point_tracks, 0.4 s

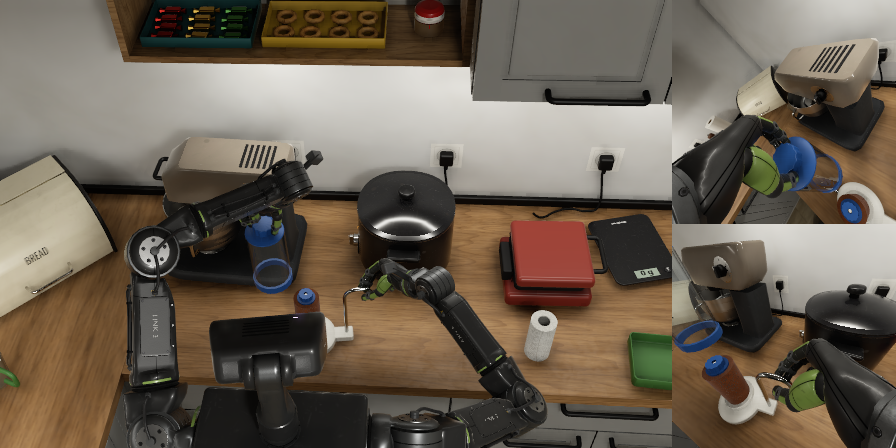R 68 154 1839, -61 56 56, -6 -74 67, 10, tips 15 34 124, 23 60 126, 6 59 125, -10 40 66, -21 39 60. L -154 2 1724, 4 68 73, 83 39 -40, 39, tips 15 -20 124, 24 -74 125, 6 -74 125, -10 -43 56, -22 -41 51. Camera 1637, -4 -67 -74
0: (399.3, 262.5, 1.772)
1: (365.4, 295.8, 1.829)
2: (364.4, 285.2, 1.849)
3: (0.015, 0.034, 0.124)
4: (0.023, 0.060, 0.126)
5: (0.006, 0.059, 0.125)
6: (-0.010, 0.040, 0.066)
7: (-0.021, 0.039, 0.060)
10: (256.5, 183.6, 1.636)
11: (273.8, 229.2, 1.712)
12: (251.7, 218.4, 1.736)
13: (0.015, -0.020, 0.124)
14: (0.024, -0.074, 0.125)
15: (0.006, -0.074, 0.125)
16: (-0.010, -0.043, 0.056)
17: (-0.022, -0.041, 0.051)

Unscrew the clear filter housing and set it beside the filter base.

0: (400.0, 262.7, 1.771)
1: (366.0, 295.9, 1.829)
2: (364.9, 285.5, 1.849)
4: (0.023, 0.060, 0.125)
5: (0.006, 0.058, 0.125)
10: (245.5, 207.0, 1.710)
11: (258.4, 249.6, 1.787)
12: (246.3, 238.6, 1.811)
13: (0.018, -0.054, 0.113)
14: (0.022, -0.057, 0.121)
15: (0.005, -0.058, 0.119)
16: (-0.011, -0.042, 0.056)
17: (-0.021, -0.041, 0.052)
